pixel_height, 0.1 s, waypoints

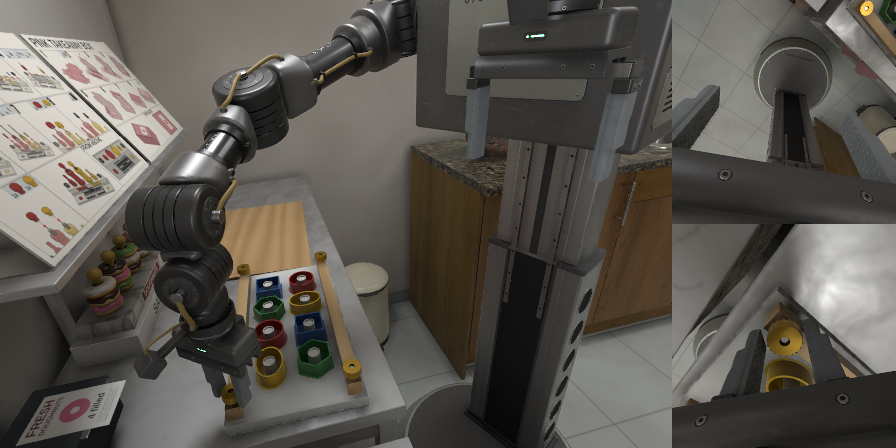R -192 443 370, 0 100 0, -91 0 41, 36. L 185 111 350, 0 100 0, -61 0 79, 110. Base. Camera 506, -4 44 90, 100 8 0

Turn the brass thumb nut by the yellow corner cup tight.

R230390064500502500464 B500500500
